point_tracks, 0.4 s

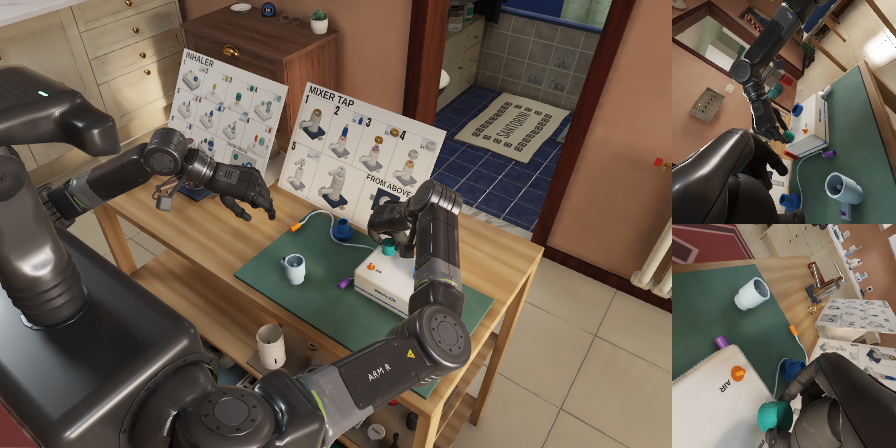R 116 44 1124, 15 53 84, -88 -31 35, 14, tips 14 25 124, 15 65 125, 7 45 63, -10 42 56, -22 42 51. L -160 -17 1046, 31 56 77, -94 4 34, 24, tips 15 -20 124, 15 -74 125, 6 -44 74, -10 -40 66, -22 -39 60. Base. Camera 883, -1 -75 -66
0: (383.4, 213.4, 1.024)
1: (394.4, 245.3, 1.118)
2: (380.1, 240.3, 1.130)
3: (0.014, 0.025, 0.124)
4: (0.015, 0.065, 0.125)
5: (0.007, 0.045, 0.063)
6: (-0.010, 0.042, 0.056)
7: (-0.022, 0.042, 0.051)
10: (230.6, 178.4, 0.953)
11: (248.1, 215.5, 1.053)
12: (267.2, 214.4, 1.038)
13: (0.015, -0.020, 0.124)
14: (0.015, -0.074, 0.125)
15: (0.006, -0.044, 0.074)
16: (-0.010, -0.040, 0.066)
17: (-0.022, -0.039, 0.060)
base: (0.000, 0.000, 0.000)

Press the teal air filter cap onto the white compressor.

0: (382.8, 217.8, 1.032)
1: (390.8, 248.3, 1.128)
2: (382.6, 245.5, 1.135)
3: (0.020, 0.063, 0.109)
4: (0.021, 0.031, 0.108)
7: (-0.021, 0.041, 0.051)
10: (230.7, 178.5, 0.954)
11: (248.2, 215.5, 1.054)
12: (267.3, 214.5, 1.038)
15: (0.006, -0.043, 0.074)
17: (-0.022, -0.040, 0.060)
